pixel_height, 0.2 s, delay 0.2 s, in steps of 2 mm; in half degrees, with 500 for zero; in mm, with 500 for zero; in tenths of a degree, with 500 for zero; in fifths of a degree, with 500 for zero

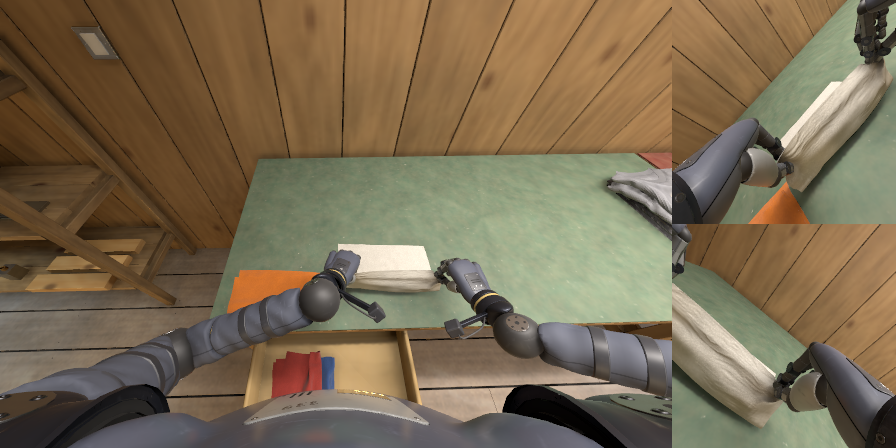R 283 565 266, -7 90 44, -12 -44 89, 0, tips 15 40 125, 21 48 125, 8 49 127, -12 47 122, -28 49 109. L 38 564 264, 8 98 19, -37 20 -91, 0, tips 15 -41 124, 21 -51 126, 8 -49 126, -13 -46 122, -27 -49 110. Base. Head 0 52. Camera 1454, 0 79 62, 100 0 0

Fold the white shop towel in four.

R436258447497502499500t505535482i497482491m497488493r500500500l500500500 L347257447479489507500t505466482i498521490m497511494r500499500l500500500 B500500500
